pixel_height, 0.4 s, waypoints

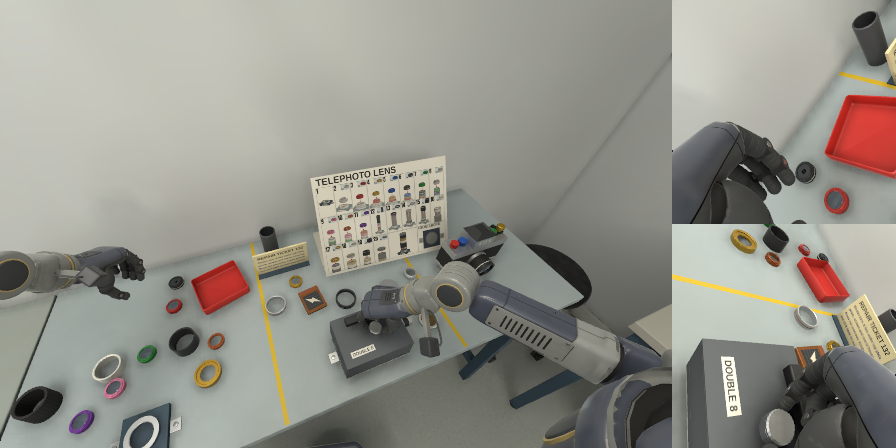R 91 609 271, 0 100 0, -96 0 29, 18, tips 14 24 124, 15 70 125, 7 45 69, -10 42 62, -22 41 56. L -444 509 321, 0 100 1, -6 1 -100, 31, tips 15 -24 124, 21 -69 125, 4 -70 125, -12 -70 122, -28 -72 110. Base. Camera 702, 0 71 71, 100 0 0

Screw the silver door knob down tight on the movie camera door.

R374326093500500500489t482509500i517492500m500500499r500500500l501500499 L130284192500500500501t500501500i500499500m500499500r500500500l500500500 B500500500
